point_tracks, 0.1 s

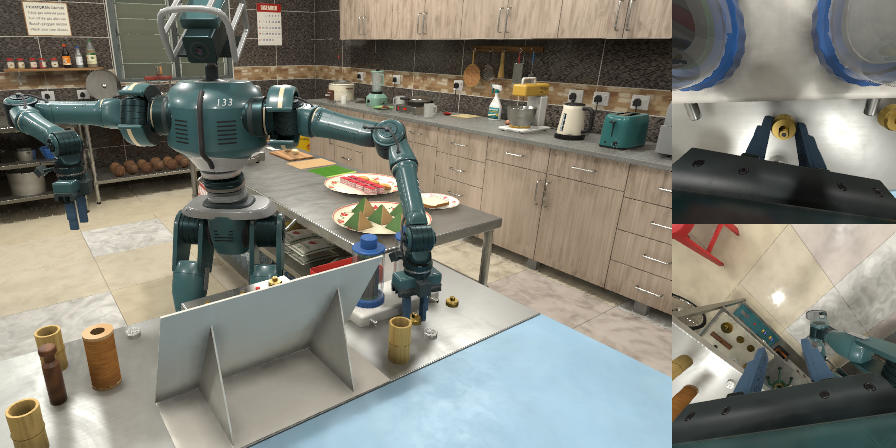R -682 -6 1312, -1 94 34, -6 -34 94, 47. L 194 229 1220, 0 94 34, 95 -11 30, 33. Base. Camera 648, 0 -94 -34
0: (70.1, 176.6, 1.271)
1: (72.5, 224.9, 1.280)
2: (83.3, 216.4, 1.343)
10: (416.2, 271.8, 1.179)
11: (423.0, 314.0, 1.228)
12: (403.8, 317.6, 1.212)
base: (0.000, 0.000, 0.000)

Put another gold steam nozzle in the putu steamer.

0: (70.1, 176.7, 1.271)
1: (72.5, 225.0, 1.280)
2: (83.3, 216.4, 1.343)
10: (415.9, 264.3, 1.171)
11: (420.3, 307.6, 1.218)
12: (406.0, 310.3, 1.206)
